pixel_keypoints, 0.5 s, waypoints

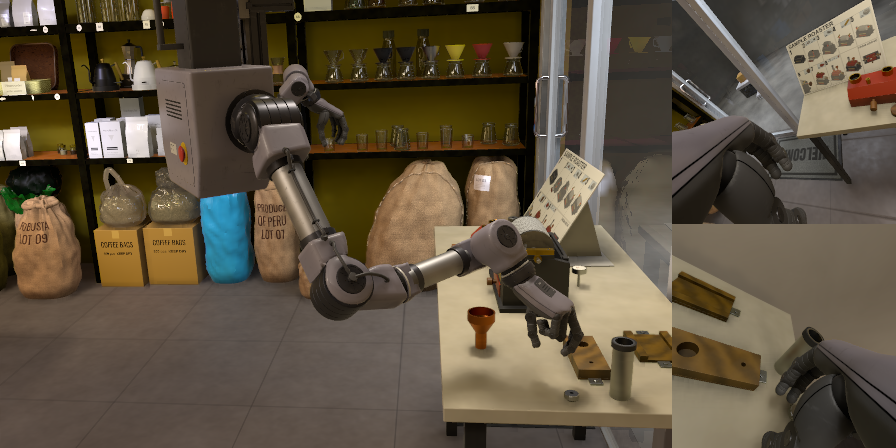R 410 228 1271, 5 96 27, 85 10 -52, 40, tips 15 20 124, 23 74 125, 5 74 125, -11 40 66, -27 37 59. L -10 -255 2057, 4 96 26, -88 16 -44, 40, tips 15 -19 124, 23 -74 125, 5 -75 126, -13 -75 122, -34 -75 109. Base. Camera 662, -5 -96 -27

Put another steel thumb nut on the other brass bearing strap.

R736619446714704451750718443t501500500i500500500m500500500r500500500l500501500 L494317500488377501503374499t500501500i500500500m500499500r500500500l500500500 B500500500
